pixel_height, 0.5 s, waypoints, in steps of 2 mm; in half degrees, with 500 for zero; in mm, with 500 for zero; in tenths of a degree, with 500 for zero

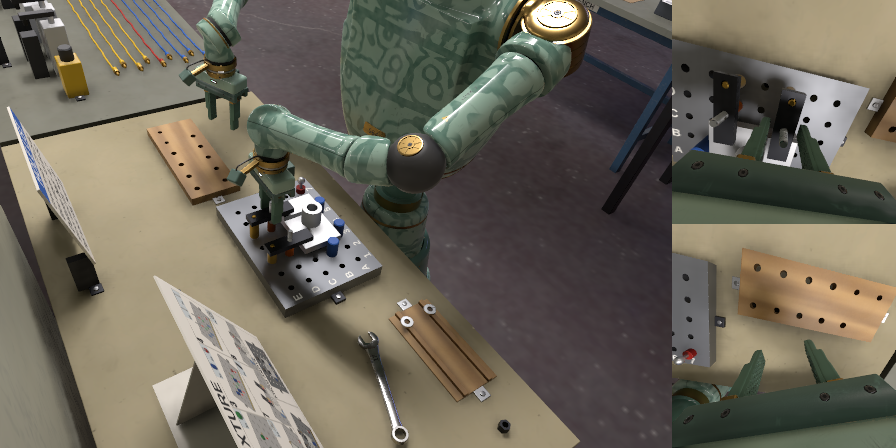R -197 683 1033, -1 100 0, -85 0 52, 56. L -63 737 789, 1 100 0, -54 1 84, 38. Base. Camera 1681, 7 69 72, 99 -10 0

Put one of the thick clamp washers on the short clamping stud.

R222118499 L270199487500500500500 B500500500
